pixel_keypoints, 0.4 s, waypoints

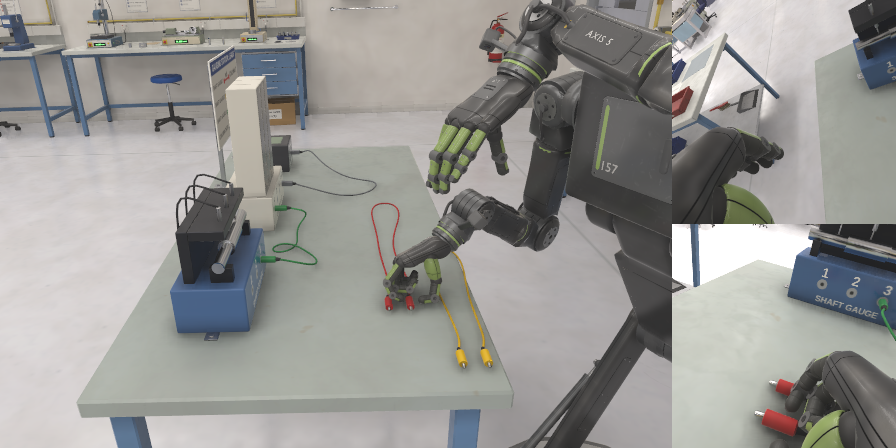R 141 153 1018, -11 99 -3, -99 -11 -5, 14, tips 17 27 106, 17 68 108, 7 44 74, -10 41 66, -22 39 60. L 189 -71 764, 3 91 41, 91 -20 36, 96, tips 15 12 123, 21 -106 124, 4 -106 125, -13 -107 122, -28 -104 102. Base. Camera 1446, -3 -91 -41

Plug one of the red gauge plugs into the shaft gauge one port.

R579527501579621501565620501t501505500i500494500m500500500r500500500l500500500 L637297500 B500500500
